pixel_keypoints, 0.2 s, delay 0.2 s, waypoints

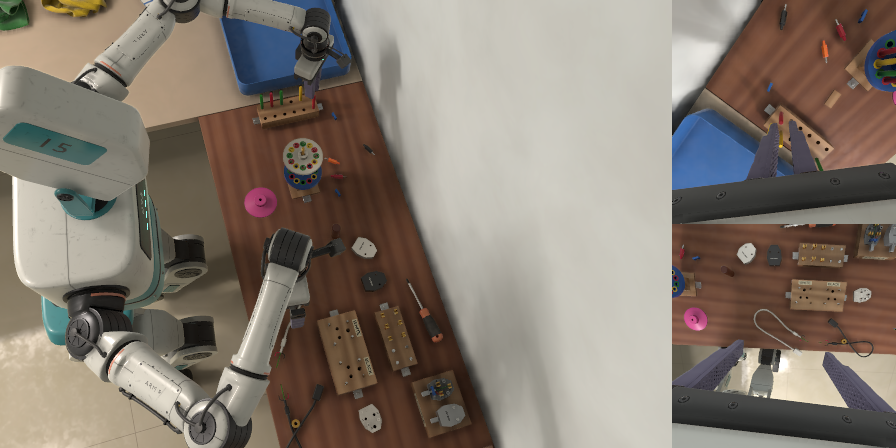R -90 134 1233, -6 36 93, 19 92 -34, 128. L -64 -357 1622, -7 36 93, -43 83 -36, 17. Base. Camera 1514, 6 -36 -93

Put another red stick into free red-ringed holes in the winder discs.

R454572500 L479264513474312513480296512 B500500500
